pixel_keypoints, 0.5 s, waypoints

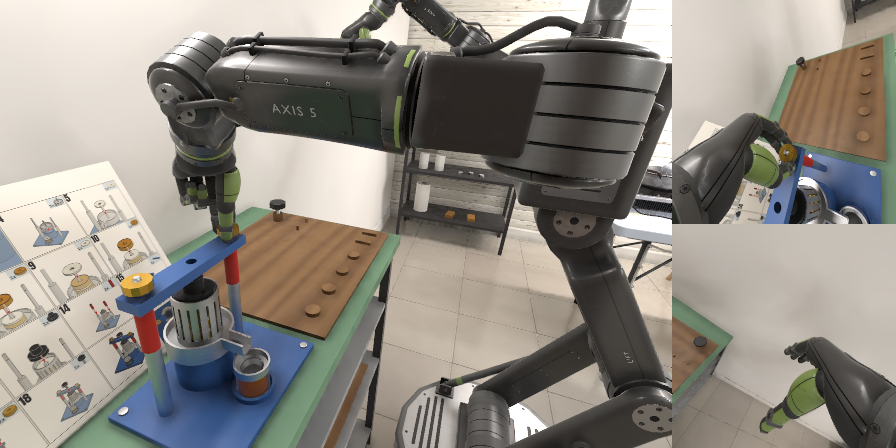R 50 -444 999, -4 91 41, -93 -18 32, 96, tips 15 -12 123, 21 106 124, 4 106 125, -13 107 122, -28 104 102. L -154 7 493, -4 91 41, 35 40 -85, 18, tips 15 -32 124, 24 -68 125, 5 -63 124, -10 -43 56, -22 -42 51. Base. Camera 416, 4 -91 -41

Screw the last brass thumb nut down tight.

R519191501536265501498263501 L382374505388508517394498494t504468485i497517495m500513495r500500500l501500500 B500500500
